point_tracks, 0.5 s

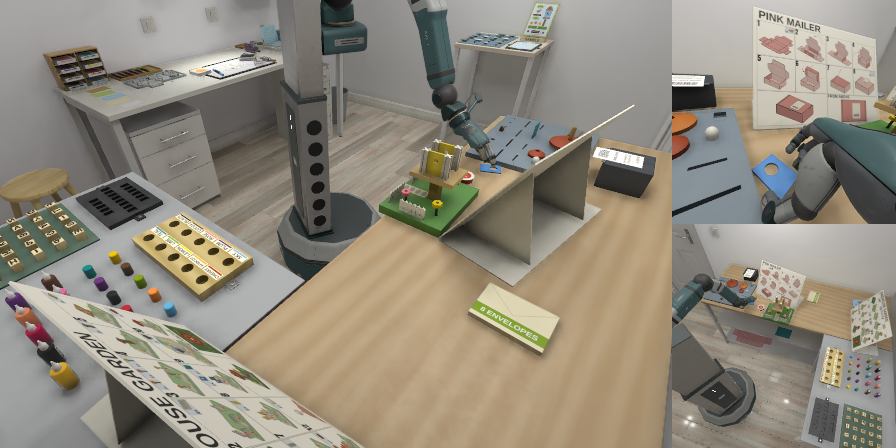R 469 -197 1091, 57 65 50, 7 57 -82, 40, tips 15 9 116, 15 85 116, 7 44 74. Base. Camera 1357, -2 -79 -62
0: (473.0, 128.0, 1.030)
1: (483.5, 154.8, 1.115)
2: (491.7, 163.0, 1.066)
3: (0.015, 0.009, 0.116)
4: (0.015, 0.085, 0.116)
5: (0.007, 0.044, 0.074)
base: (0.000, 0.000, 0.000)

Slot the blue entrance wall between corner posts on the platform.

0: (480.6, 128.0, 1.019)
1: (483.0, 155.9, 1.116)
2: (492.8, 165.0, 1.068)
3: (0.015, 0.009, 0.115)
base: (0.000, 0.000, -0.001)
